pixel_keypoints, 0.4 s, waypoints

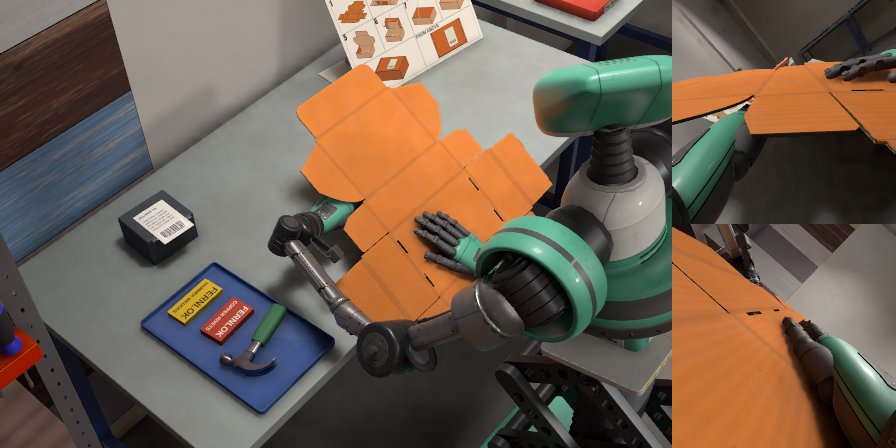R 204 70 1892, -73 -1 69, -50 -68 -54, 30, tips 56 103 74, 28 143 96, 4 154 101, -18 145 97, -40 123 85. L 39 9 1877, 36 35 86, -52 84 -12, 28, tips 56 -104 74, 26 -141 100, 4 -153 102, -18 -145 98, -40 -123 85. Base. Camera 2140, -6 -71 -70

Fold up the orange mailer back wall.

R636541499607570503590545508t501499501i499500501m500499500r500500500l499500500 L500469500511520498524493500t500499500i500497497m500500501l500500500 B500500500
